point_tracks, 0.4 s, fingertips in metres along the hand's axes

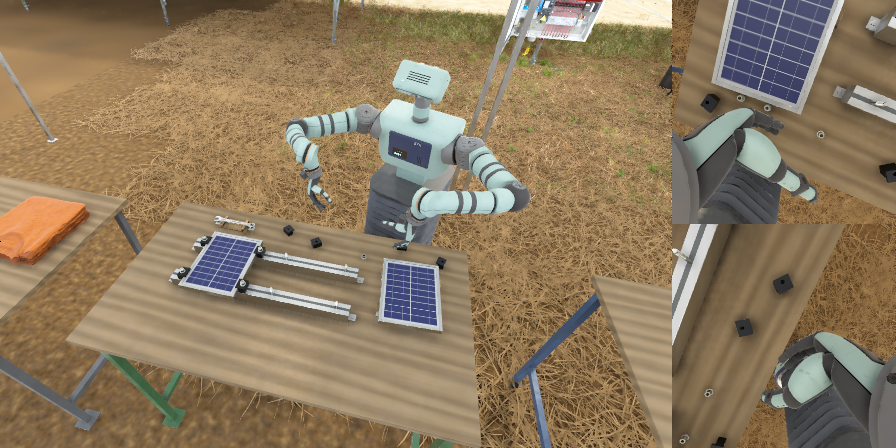R -39 -75 1261, 66 75 8, -49 35 80, 44, tips 13 11 105, 18 68 106, 3 67 105. L 186 36 1154, -71 8 70, -45 -81 -36, 81, tips 13 10 103, 18 -89 104, 3 -89 105. Base. Camera 966, 3 -72 -70
0: (303.2, 178.7, 1.251)
1: (328.6, 199.6, 1.236)
2: (320.6, 206.3, 1.286)
3 thumb: (0.013, 0.011, 0.105)
4 index: (0.018, 0.068, 0.106)
5 middle: (0.003, 0.067, 0.105)
10: (420.1, 231.2, 1.070)
11: (383.2, 221.6, 1.136)
12: (394.9, 245.1, 1.172)
13 thumb: (0.013, 0.010, 0.103)
14 index: (0.018, -0.089, 0.104)
15 middle: (0.003, -0.089, 0.105)
base: (0.000, 0.000, 0.000)

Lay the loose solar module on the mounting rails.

0: (303.2, 178.7, 1.251)
1: (328.6, 199.5, 1.235)
2: (320.7, 206.2, 1.286)
3 thumb: (0.012, 0.011, 0.104)
10: (418.1, 231.2, 1.072)
11: (381.9, 221.3, 1.141)
12: (393.5, 245.0, 1.176)
